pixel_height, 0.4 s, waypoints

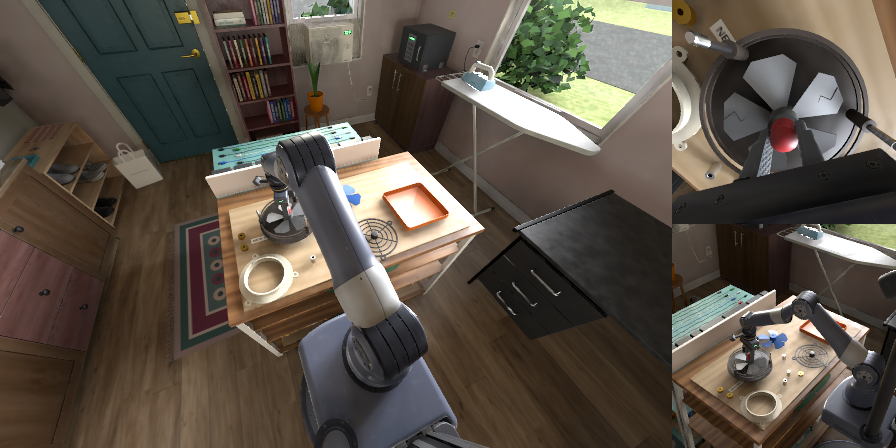R -200 675 602, 0 100 0, -13 0 99, 31. Base. Head -22 52. Camera 797, 0 79 62, 100 0 0

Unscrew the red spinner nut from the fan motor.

R285208122500398500492 B500500500 E501499
